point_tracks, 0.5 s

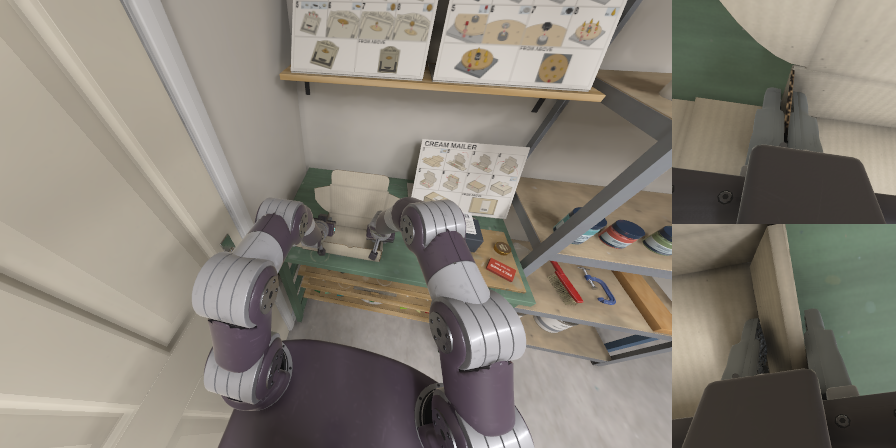R 171 58 880, 15 26 95, 98 11 -19, 32. L -34 -14 931, 19 -25 95, 97 17 -15, 7. Base. Camera 733, 0 -66 -75
0: (379.8, 230.8, 0.766)
1: (372.0, 237.1, 0.885)
2: (385.3, 238.7, 0.875)
10: (319.5, 227.6, 0.817)
11: (330.0, 220.3, 0.929)
12: (323.8, 219.2, 0.933)
base: (0.000, 0.000, 0.000)

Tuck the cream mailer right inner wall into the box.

0: (382.7, 232.5, 0.767)
1: (375.2, 236.8, 0.886)
2: (383.7, 238.3, 0.881)
10: (319.6, 228.5, 0.820)
11: (330.1, 220.8, 0.932)
12: (323.9, 219.8, 0.936)
